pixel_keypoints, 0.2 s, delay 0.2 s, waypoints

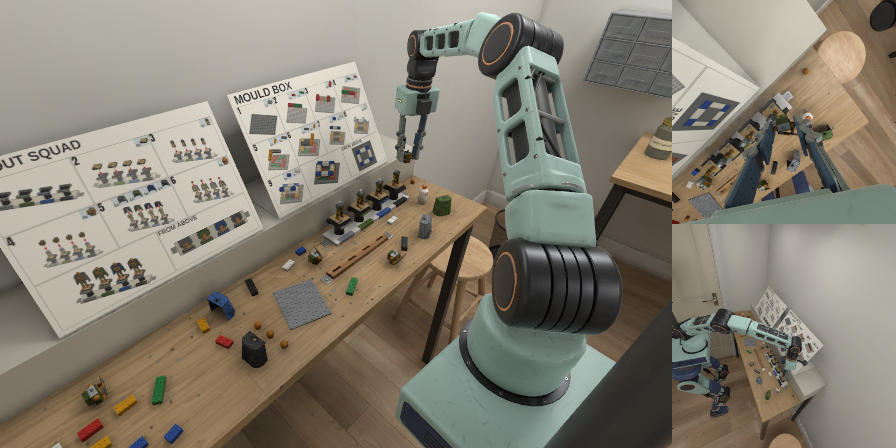R 206 -205 1041, -2 79 61, 95 -18 26, 35. Base. Camera 635, 1 -79 -61

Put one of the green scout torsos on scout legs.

R569329491558396485568388497 B500500500
